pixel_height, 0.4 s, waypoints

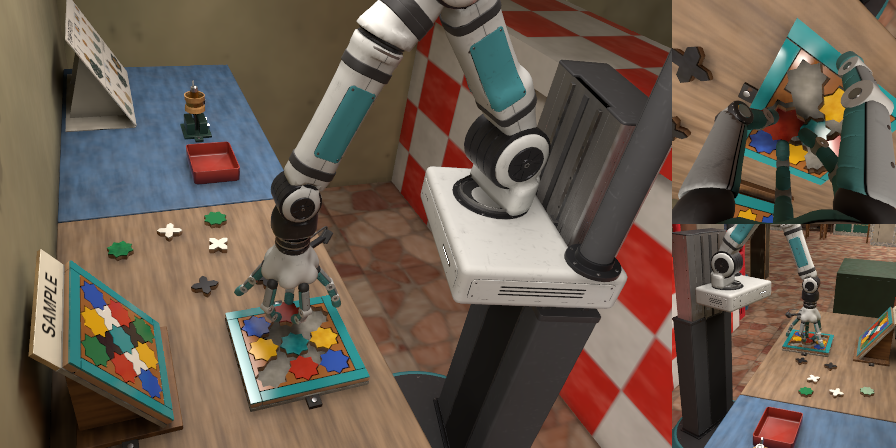R -12 756 767, 0 100 0, -4 0 -100, 34, tips 0 -24 146, 90 -29 145, 17 20 146, -16 20 147, -95 -31 143. Base. Camera 814, 6 58 81, 99 -10 0

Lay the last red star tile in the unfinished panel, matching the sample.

R286308056500501500485t500504498i500500500m496497498r505496497l495498496
